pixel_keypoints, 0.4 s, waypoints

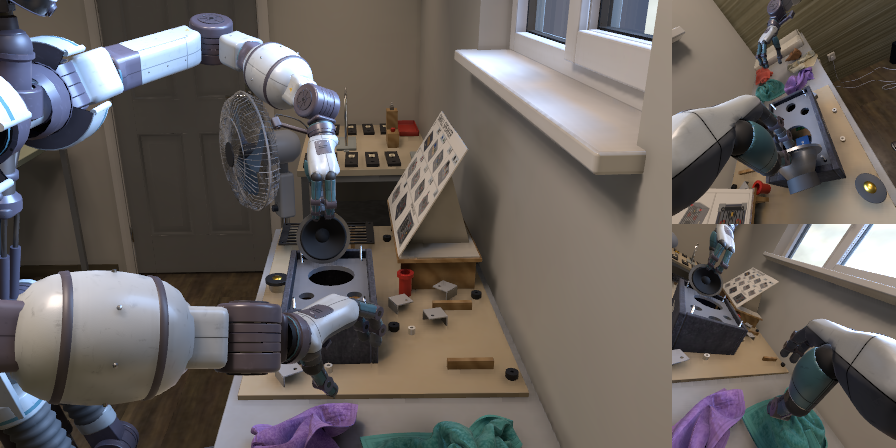R 20 208 980, 34 69 64, 59 -68 43, 81, tips 21 7 153, 34 109 155, 9 108 155. L -33 -29 1450, 3 93 37, -23 -36 91, 1, tips 20 -47 153, 36 -67 154, 8 -69 153. Base. Camera 1588, -3 -93 -37

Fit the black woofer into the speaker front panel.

R485630499t500500500i500500500m500501500 L486402476487479473488483477t508460479i493519491m499516492 B500500500
